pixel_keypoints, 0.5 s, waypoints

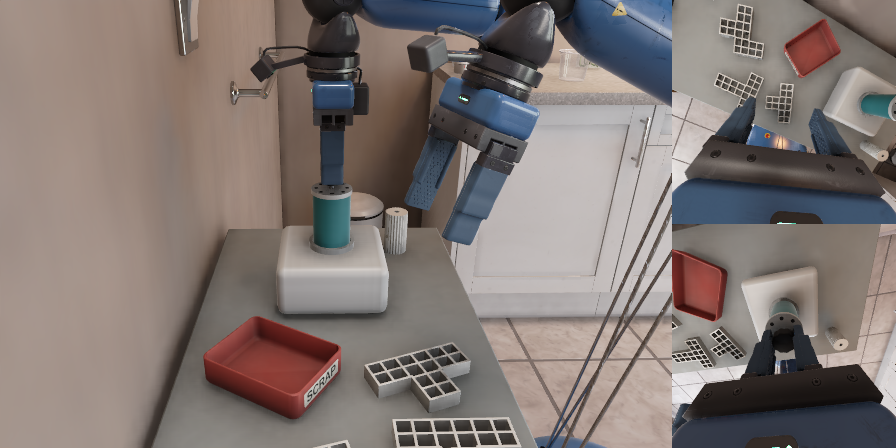R -6 -72 745, -1 91 41, -4 -41 91, 28. L 101 -12 544, -35 89 29, -29 -40 87, 76. Base. Camera 428, 1 -91 -41

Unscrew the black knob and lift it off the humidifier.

R495280498496420516493413481 L653306500 B500500500
